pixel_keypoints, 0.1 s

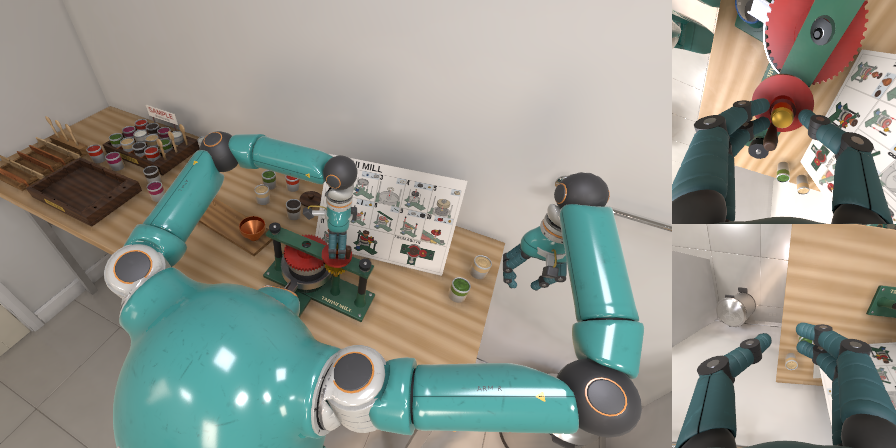R 389 117 762, -2 70 71, -95 -24 20, 27, tips 0 -23 146, 12 21 146, -12 22 147. L 4 57 945, -2 70 71, 5 -71 70, 32, tips 0 25 146, 12 -24 146, -12 -23 146. Base. Camera 926, 3 -70 -71

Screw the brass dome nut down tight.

R712526500700589499673578501t500500500i500500500m500500500 L502480500501521496500540503t500496500i500504500m500504500 B500500500
